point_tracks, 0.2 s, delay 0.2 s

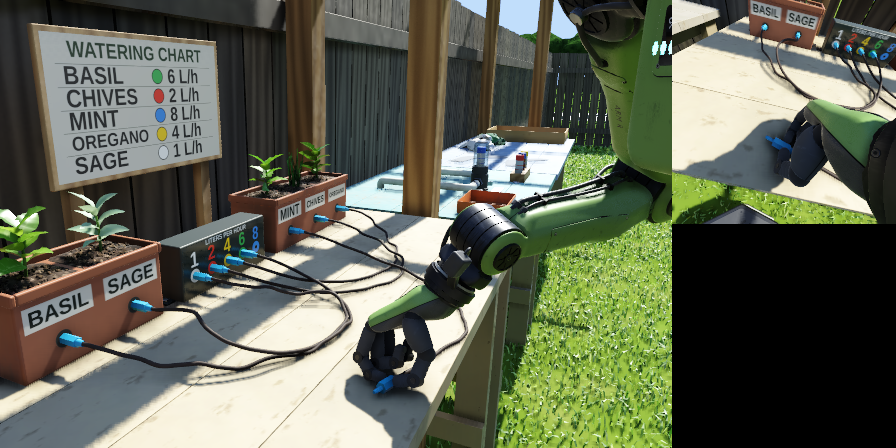R 68 207 658, -9 99 -10, -82 -1 58, 1, tips 18 36 105, 19 60 105, 6 43 69, -10 40 61. Base. Camera 370, 0 -96 -26
0: (397.1, 292.4, 0.670)
1: (397.1, 390.8, 0.652)
2: (382.5, 387.6, 0.664)
3: (0.018, 0.036, 0.105)
4: (0.019, 0.060, 0.105)
5: (0.006, 0.043, 0.069)
6: (-0.010, 0.040, 0.061)
base: (0.000, 0.000, 0.000)

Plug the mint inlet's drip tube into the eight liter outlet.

0: (384.4, 265.7, 0.673)
1: (381.7, 362.4, 0.660)
2: (368.4, 359.1, 0.672)
3: (0.021, 0.055, 0.092)
4: (0.023, 0.040, 0.094)
5: (0.006, 0.043, 0.064)
6: (-0.010, 0.042, 0.057)
